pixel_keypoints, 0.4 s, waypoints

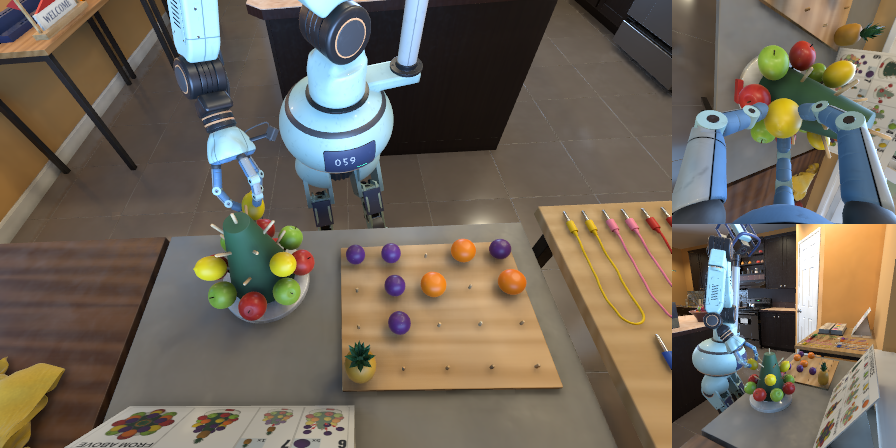R -178 -48 677, 30 91 27, -33 36 -87, 38, tips 0 -28 145, 22 13 145, -23 13 145. Base. Camera 1426, -7 -60 -80

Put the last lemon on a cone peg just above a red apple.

R392388502421467493409477512t500523490i474485485m529482481 B500500500
